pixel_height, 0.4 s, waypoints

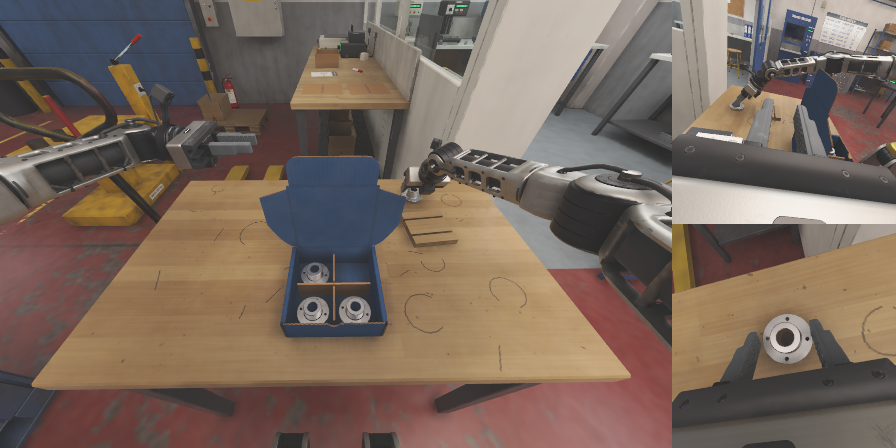R 251 427 590, 0 81 58, 100 0 1, 60. L -173 198 421, 100 0 0, 0 0 -100, 26. Base. Head 0 45. Camera 466, 0 71 71, 100 0 0

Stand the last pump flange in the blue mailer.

R413190031500500500500 L247143269 B500500500
